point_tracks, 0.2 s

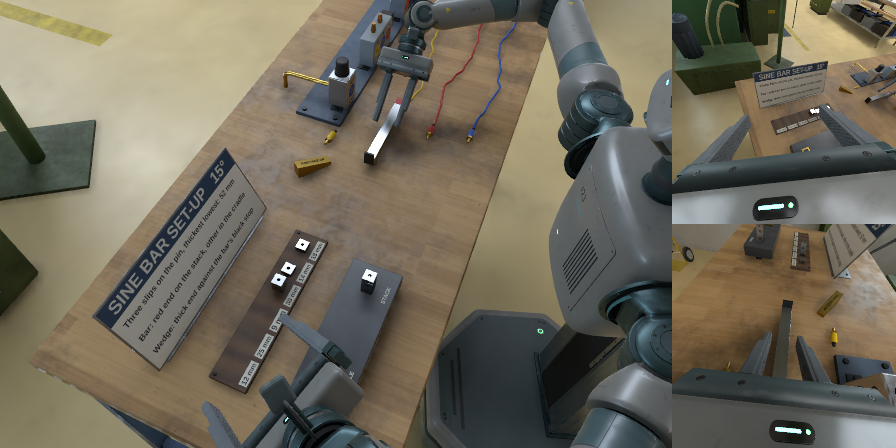R 128 -262 1310, -31 95 9, -91 -33 24, 45. L -103 177 649, -48 -16 86, 65 -73 23, 128. Base. Camera 1834, 0 -58 -81
0: (401.7, 71.6, 1.298)
1: (398.5, 122.0, 1.302)
2: (374.0, 114.7, 1.318)
10: (291.4, 412.1, 0.545)
11: (291.4, 320.4, 0.666)
12: (209.4, 414.7, 0.632)
base: (0.000, 0.000, 0.000)

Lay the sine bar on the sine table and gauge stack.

0: (399.8, 82.3, 1.318)
1: (396.4, 131.8, 1.322)
2: (372.3, 124.4, 1.337)
10: (291.3, 412.0, 0.546)
11: (291.3, 320.4, 0.666)
12: (209.3, 414.6, 0.632)
